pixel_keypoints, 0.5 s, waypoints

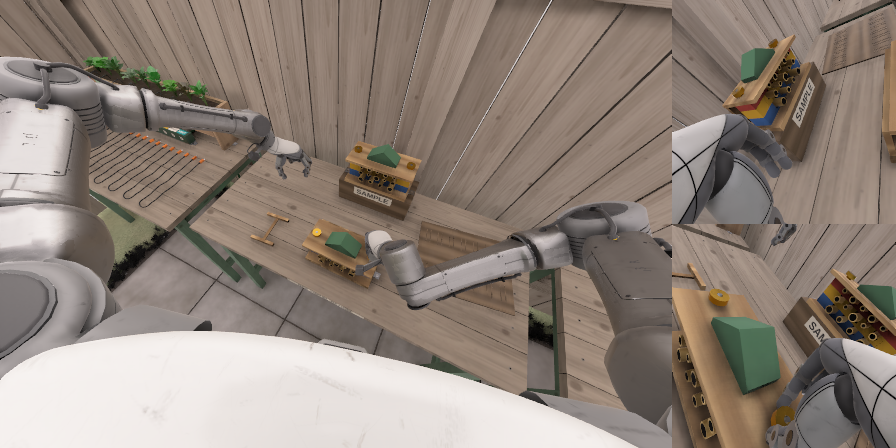R 107 103 704, -1 56 83, -12 -83 55, 9, tips 16 33 134, 18 69 135, 7 49 67, -11 46 61. L -147 -178 803, 0 55 83, -95 26 -16, 59, tips 12 -13 134, 26 -88 135, 7 -88 135, -11 -44 72. Base. Camera 770, 0 -55 -83

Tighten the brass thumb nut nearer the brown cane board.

R539518499534556496532539503t499492500i499509500m500499504r500498503 L452383500449427501468421499t500500500i500500500r500500500
